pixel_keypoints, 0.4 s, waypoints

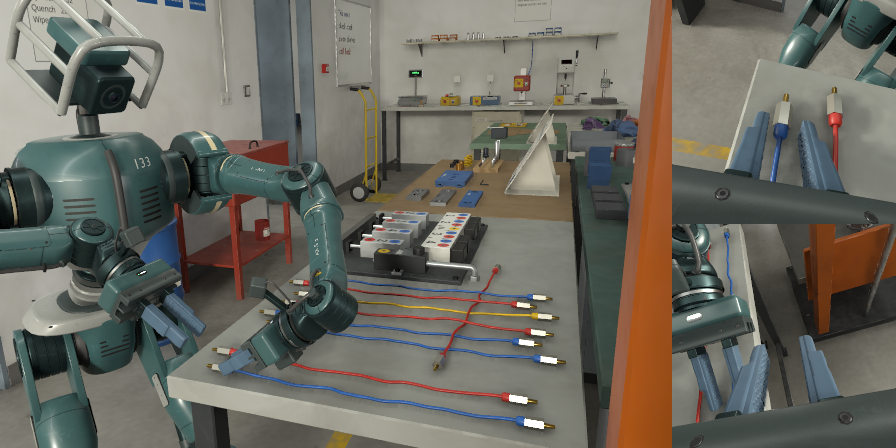R -212 154 821, 77 61 -21, -43 24 -87, 29. L -165 222 924, -76 49 43, 36 -24 90, 28. Base. Camera 469, -3 -97 -26

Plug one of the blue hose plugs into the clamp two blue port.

R295581500 L451664501401704489394713514 B500500500
